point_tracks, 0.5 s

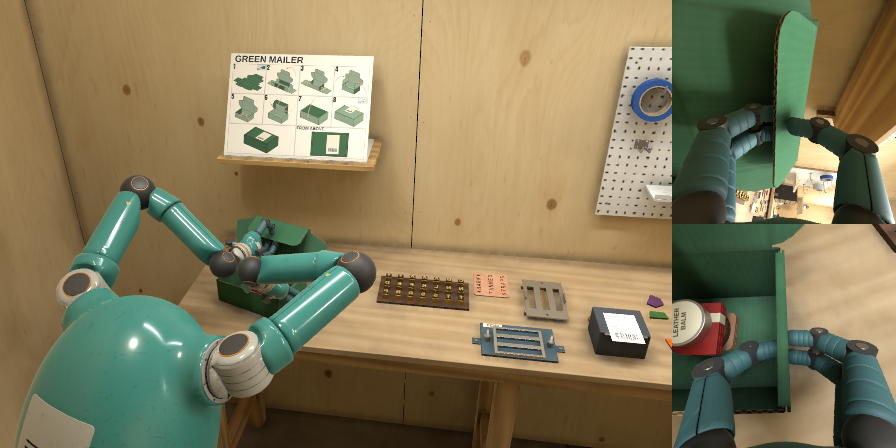R -133 213 1718, 34 41 85, 87 22 -45, 4, tips 0 -11 129, 12 10 130, -12 9 131. L -180 30 1781, 49 -33 81, 3 -92 -39, 1, tips 0 12 127, 12 -7 132, -12 -7 131. Base. Camera 1863, -2 -88 -47
0: (269.9, 284.7, 1.616)
1: (284.5, 297.1, 1.723)
2: (291.6, 299.4, 1.713)
3: (0.000, -0.011, 0.129)
4: (0.012, 0.010, 0.130)
5: (-0.012, 0.009, 0.131)
10: (248.7, 247.9, 1.684)
11: (273.4, 229.9, 1.777)
12: (273.4, 236.5, 1.785)
13: (0.000, 0.012, 0.127)
14: (0.012, -0.007, 0.132)
15: (-0.012, -0.007, 0.131)
base: (0.000, 0.000, 0.000)

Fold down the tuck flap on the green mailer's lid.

0: (270.1, 284.7, 1.616)
1: (285.1, 297.3, 1.722)
2: (291.0, 299.2, 1.713)
3: (0.000, 0.002, 0.120)
4: (0.012, 0.000, 0.124)
5: (-0.012, -0.004, 0.123)
10: (250.6, 253.2, 1.701)
11: (274.6, 232.6, 1.791)
12: (275.0, 238.6, 1.799)
13: (0.000, 0.000, 0.122)
14: (0.012, 0.006, 0.122)
15: (-0.012, 0.004, 0.123)
